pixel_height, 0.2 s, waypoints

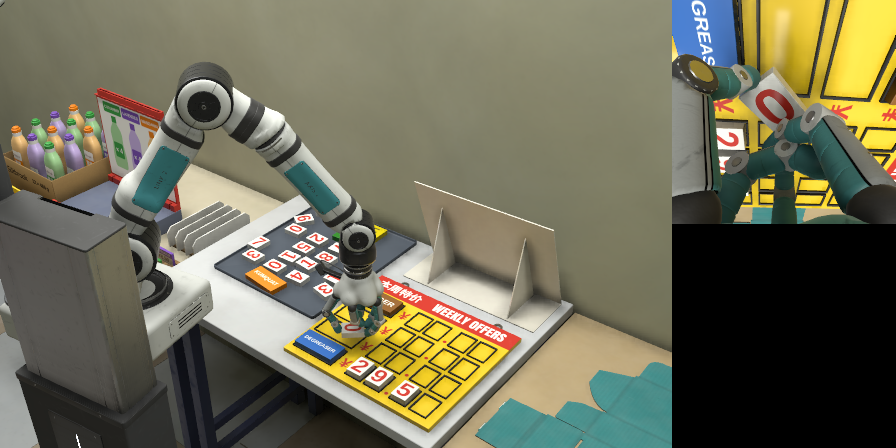R 11 1116 1397, 0 100 3, 100 0 0, 41, tips 0 -44 146, -14 4 118, 12 17 146, -12 17 146, 20 7 91. Base. Camera 1173, -2 52 85, 100 4 0

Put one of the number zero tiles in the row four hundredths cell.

R377341056500469498485t500510497i497502496m497494497r503494497l500499502 B500500500
